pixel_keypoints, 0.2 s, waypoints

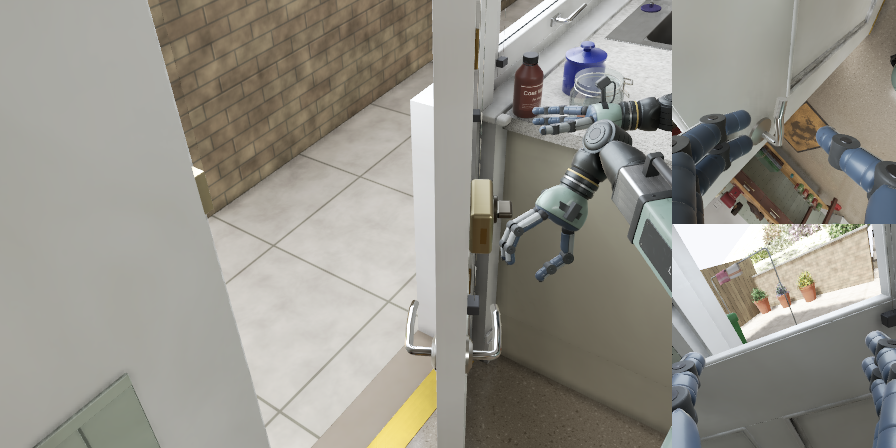R 426 -208 1373, -98 5 21, 18 -34 92, 126, tips 0 -75 146, 12 74 147, -12 74 147. L 332 69 1166, -50 84 19, 86 47 20, 52, tips 0 35 145, 12 -35 147, -12 -34 147. Camera 1791, -10 -78 -62

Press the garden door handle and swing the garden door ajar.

R766340500709359500701338500 L737445497714547502679517501t500501500i500499500m500499499
